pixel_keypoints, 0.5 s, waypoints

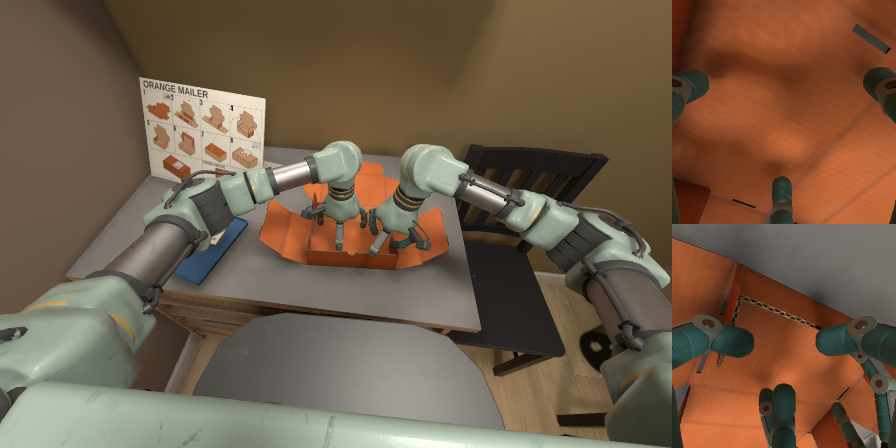R 110 50 646, -23 64 73, -97 -21 -12, 47, tips 0 -31 132, 27 16 133, -28 16 132. L 13 22 718, 1 64 77, -83 -43 36, 118, tips 0 68 147, 56 -33 149, -58 -36 147. Base. Head 5 52. Camera 613, 0 -61 -79

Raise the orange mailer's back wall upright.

R563482505557535505528526503t500498503i500500500m500500500 L495456398473494412521530394t500501500i504499498m498501499 B500500500 E501500
